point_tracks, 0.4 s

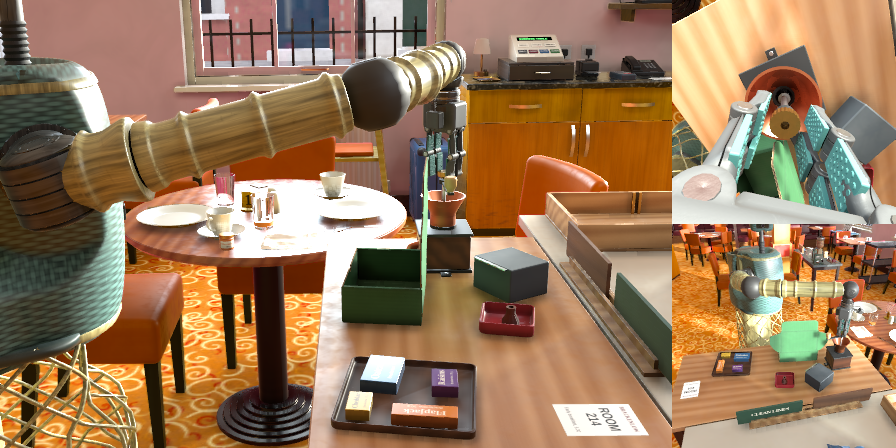R 238 -124 1722, 3 95 30, 76 17 -63, 37. Base. Camera 1408, -2 -96 -29
0: (443.8, 112.5, 1.686)
1: (432.1, 165.0, 1.740)
2: (454.1, 168.3, 1.704)
base: (0.000, 0.000, 0.000)

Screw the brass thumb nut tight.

0: (443.8, 112.5, 1.686)
1: (435.5, 165.5, 1.734)
2: (450.6, 167.8, 1.709)
